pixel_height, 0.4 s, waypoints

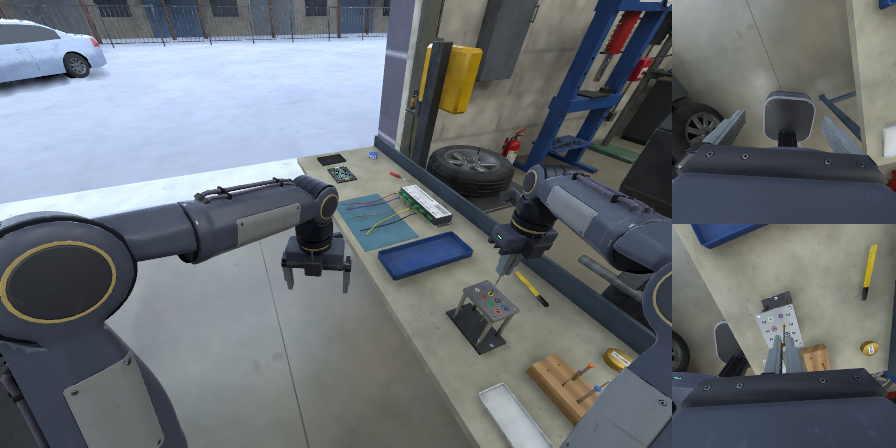R 388 465 425, 0 100 0, 99 0 15, 5. L -40 470 384, 0 100 0, 100 0 -9, 110. Base. Camera 686, 0 62 79, 100 0 0

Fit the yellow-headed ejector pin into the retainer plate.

R494286157500500500495 L317284216 B500500500
